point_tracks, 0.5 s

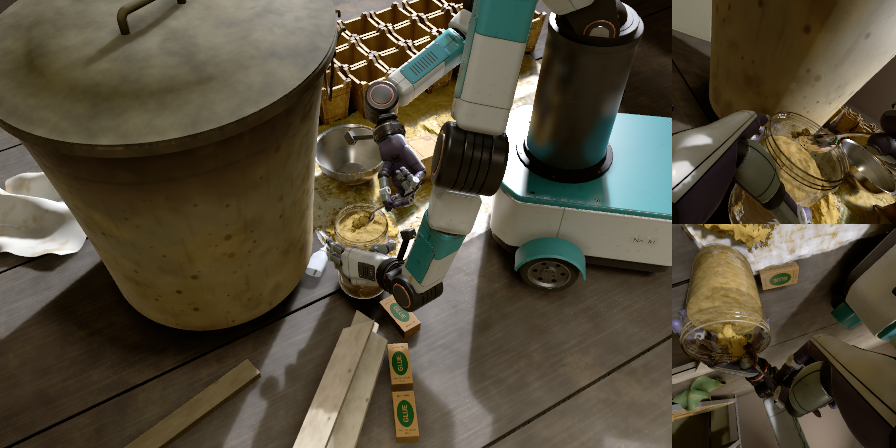R 105 -41 1352, -27 71 -65, 70 61 37, 0, tips 16 41 121, 24 53 121, 6 55 122, -8 29 64, -17 31 56. L 52 38 1438, 7 -35 94, 99 -5 -9, 93, tips 11 11 120, 22 -113 114, 3 -106 122, -13 -105 119, -28 -97 101. Camera 1204, -4 -69 -72
0: (402.1, 161.3, 1.430)
1: (385.8, 198.4, 1.348)
2: (392.8, 204.8, 1.356)
3: (0.016, 0.041, 0.121)
4: (0.024, 0.053, 0.121)
5: (0.006, 0.055, 0.122)
6: (-0.008, 0.029, 0.064)
7: (-0.017, 0.031, 0.056)
10: (358.2, 265.0, 1.325)
11: (387.8, 240.1, 1.432)
12: (333.0, 242.9, 1.443)
13: (0.011, 0.011, 0.120)
14: (0.022, -0.113, 0.114)
15: (0.003, -0.106, 0.122)
16: (-0.013, -0.105, 0.119)
17: (-0.028, -0.097, 0.101)

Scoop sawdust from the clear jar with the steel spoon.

0: (398.2, 161.0, 1.430)
1: (375.0, 195.3, 1.350)
2: (383.8, 200.8, 1.352)
3: (0.017, 0.053, 0.116)
4: (0.022, 0.046, 0.118)
5: (0.006, 0.051, 0.120)
6: (-0.008, 0.029, 0.063)
7: (-0.017, 0.031, 0.057)
10: (357.8, 265.2, 1.324)
11: (387.0, 240.2, 1.432)
12: (333.2, 243.0, 1.442)
13: (0.012, 0.007, 0.120)
14: (0.022, -0.114, 0.114)
15: (0.004, -0.098, 0.124)
16: (-0.012, -0.104, 0.119)
